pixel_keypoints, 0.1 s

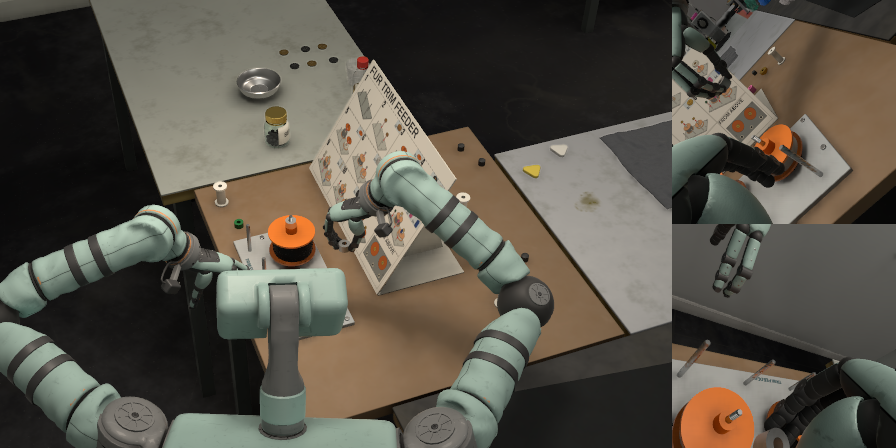R 15 37 1812, 0 74 68, -92 -27 29, 14, tips 12 26 104, 18 52 105, 4 52 105. L -201 125 1768, 0 73 68, -91 28 -30, 81, tips 13 11 103, 18 -89 104, 4 -89 106. Base. Camera 1428, 0 -73 -68

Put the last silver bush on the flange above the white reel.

R485449501490527502481522500t501511497i499494498m500495498 L379531500t500500500i500501500m500500500 B500500500
